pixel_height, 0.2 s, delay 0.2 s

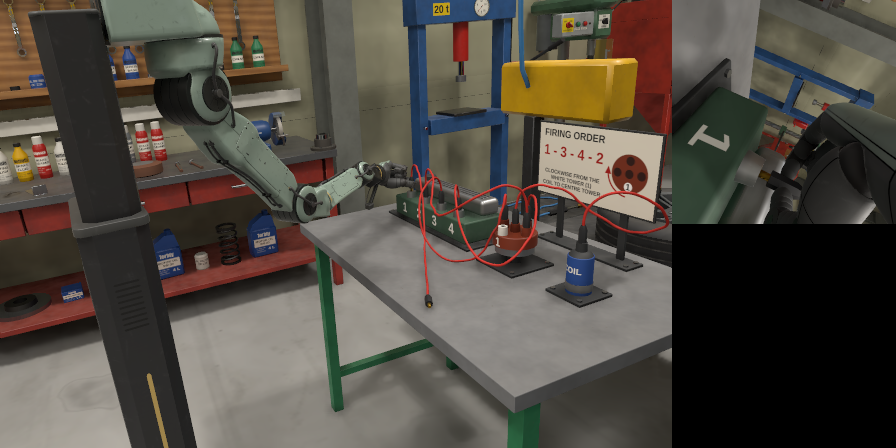R 232 450 1697, 95 27 17, -17 -2 98, 4, tips 24 39 128, 24 69 131, 8 54 75, -14 52 67. Base. Camera 575, -3 32 95, 100 8 0

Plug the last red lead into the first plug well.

R414185112499505500496t501514494i503487492m500500499r500500500 B500500500
